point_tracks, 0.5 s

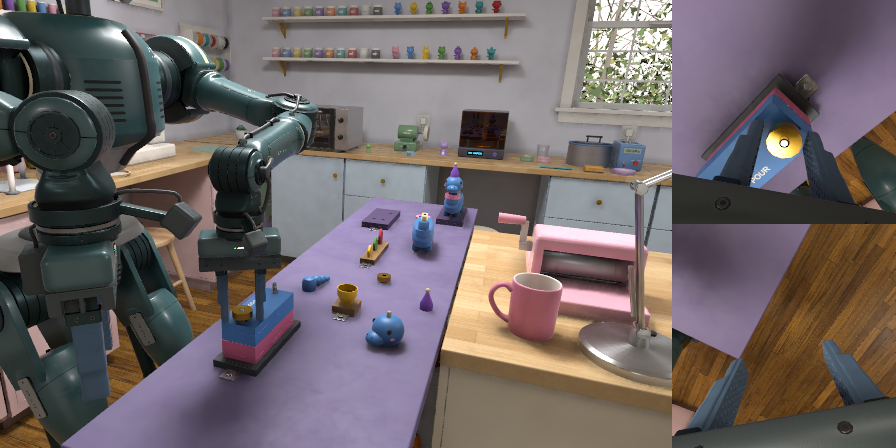R -220 125 437, -2 96 28, 39 27 -88, 70. L -137 128 695, -2 96 29, -98 3 -19, 38. Base. Camera 1212, 3 -96 -29
0: (80.3, 234.8, 0.403)
1: (99.2, 335.5, 0.476)
2: (94.1, 386.7, 0.397)
10: (238.8, 232.0, 0.661)
11: (221.1, 311.2, 0.690)
12: (261.5, 308.6, 0.701)
base: (0.000, 0.000, 0.000)

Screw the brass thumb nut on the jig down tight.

0: (80.4, 235.1, 0.403)
1: (99.2, 335.7, 0.477)
2: (94.2, 386.9, 0.397)
10: (238.6, 232.1, 0.661)
11: (232.0, 319.0, 0.669)
12: (250.0, 301.6, 0.722)
